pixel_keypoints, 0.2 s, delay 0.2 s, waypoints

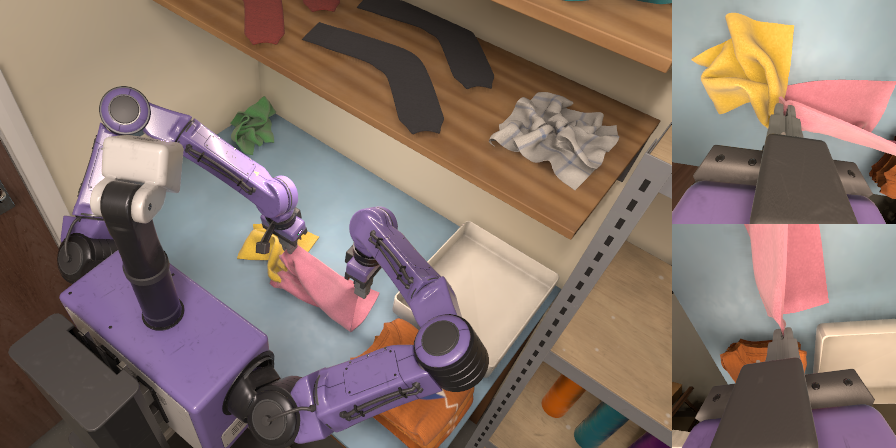R 58 146 1268, -7 67 74, 57 -58 58, 2. L -112 53 1380, 7 53 84, 81 46 -36, 4. Base. Camera 1189, 4 -64 -76

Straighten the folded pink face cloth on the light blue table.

R548537551534596540538590538 L455493527462538524456534521 B500500500
